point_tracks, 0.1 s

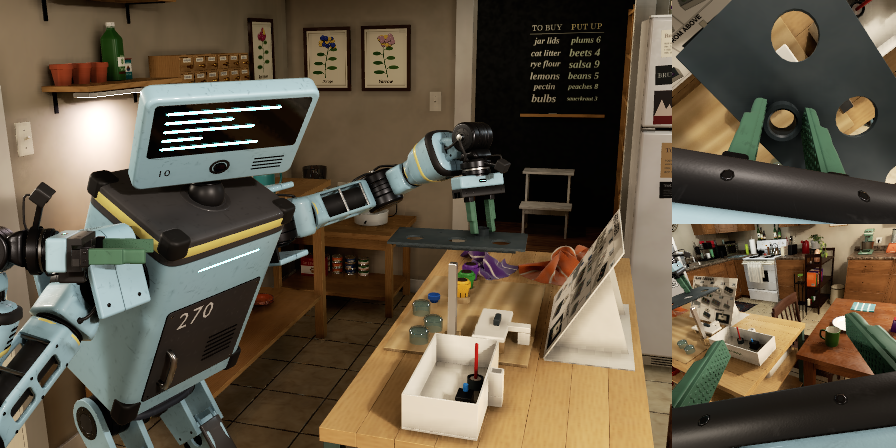R -284 39 1042, 99 1 16, 16 9 -98, 110. L 335 8 1634, 12 99 1, -94 11 -33, 33. Base. Camera 703, -2 -97 -24
0: (53.9, 249.6, 1.023)
1: (144.9, 244.4, 1.106)
2: (135.1, 255.7, 0.978)
10: (475.6, 174.5, 1.632)
11: (471.4, 228.0, 1.625)
12: (491.8, 225.4, 1.642)
base: (0.000, 0.000, 0.000)

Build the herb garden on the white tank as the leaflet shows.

0: (53.9, 249.9, 1.023)
1: (144.9, 244.6, 1.106)
2: (135.1, 255.9, 0.978)
10: (475.0, 177.2, 1.597)
11: (474.5, 231.1, 1.594)
12: (483.0, 230.5, 1.598)
